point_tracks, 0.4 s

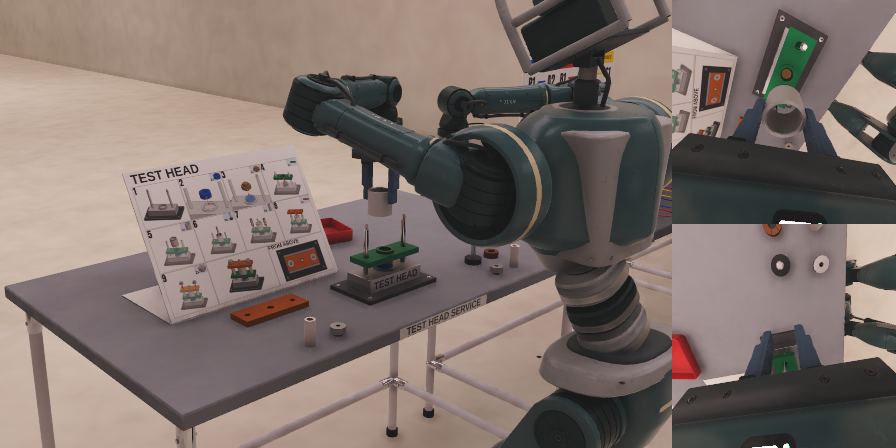R 249 -57 1744, -1 96 29, 67 22 -71, 28. L 89 -58 1623, 0 96 29, 79 18 -58, 49. Base. Camera 628, 0 -95 -30
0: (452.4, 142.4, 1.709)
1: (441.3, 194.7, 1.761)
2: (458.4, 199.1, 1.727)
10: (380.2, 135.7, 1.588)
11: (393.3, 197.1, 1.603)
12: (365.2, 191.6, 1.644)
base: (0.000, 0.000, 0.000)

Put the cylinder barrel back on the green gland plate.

0: (475.4, 156.8, 1.758)
1: (464.2, 207.3, 1.810)
2: (481.3, 211.7, 1.776)
10: (385.8, 159.9, 1.618)
11: (396.7, 219.5, 1.636)
12: (372.6, 214.3, 1.671)
